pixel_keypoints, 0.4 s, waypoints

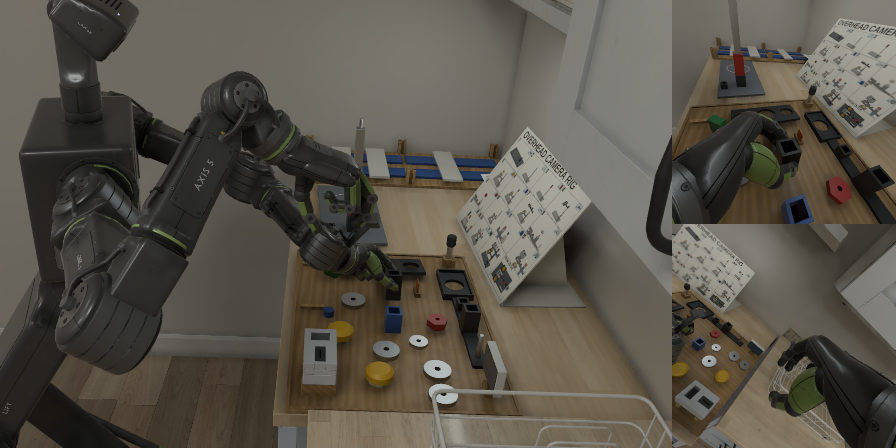R 0 -4 909, 12 87 49, 98 -19 10, 40, tips 15 19 124, 24 74 125, 6 74 125, -10 40 66, -22 39 60. L 113 116 1331, 67 66 35, 1 46 -89, 25, tips 17 -27 124, 23 -68 126, 6 -66 125, -10 -40 59, -21 -40 54. Base. Camera 1667, 5 -89 -46

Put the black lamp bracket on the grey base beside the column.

R488375500476500500521487500t500500500i501500500m500501500r500500499l500500499 L517506490556570495555559486t498472489i498519494m500516493r500499498l500499497
